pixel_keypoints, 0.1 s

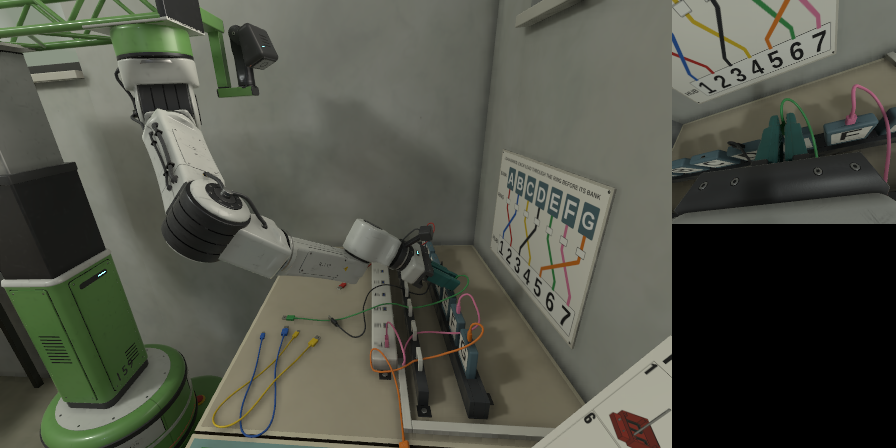R 262 129 703, 89 43 16, -10 53 -84, 10. Base. Camera 514, -6 -93 -36

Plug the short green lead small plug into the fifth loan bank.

R571553492614582485616592497 B500500500
